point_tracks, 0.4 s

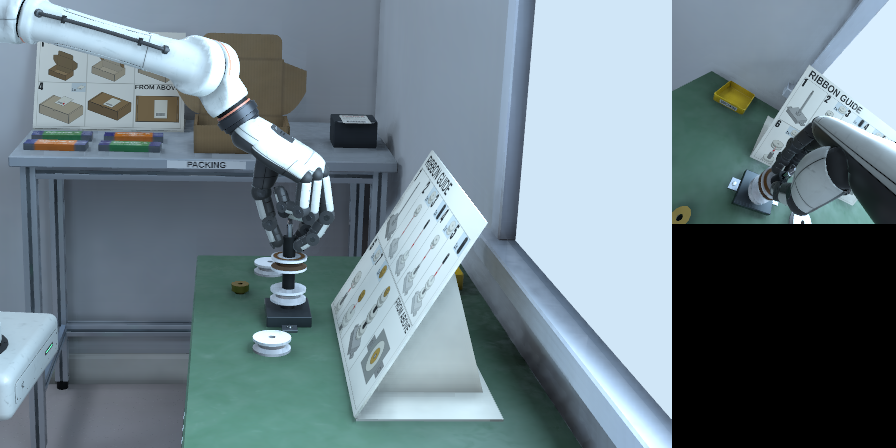R -72 19 1737, -5 96 27, 100 7 -7, 13, tips 21 47 177, 34 78 179, 9 84 178, -14 57 94, -30 56 85. Camera 621, 4 -96 -27
0: (291.4, 159.8, 1.705)
1: (278.3, 234.7, 1.738)
2: (299.2, 236.1, 1.736)
3: (0.021, 0.047, 0.177)
4: (0.034, 0.078, 0.179)
5: (0.009, 0.084, 0.178)
6: (-0.014, 0.057, 0.094)
7: (-0.030, 0.056, 0.085)

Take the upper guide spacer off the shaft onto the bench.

0: (293.0, 127.7, 1.691)
1: (283.8, 204.2, 1.724)
2: (296.7, 205.0, 1.722)
3: (0.022, 0.058, 0.173)
4: (0.032, 0.074, 0.176)
5: (0.009, 0.079, 0.176)
6: (-0.014, 0.057, 0.088)
7: (-0.029, 0.057, 0.079)
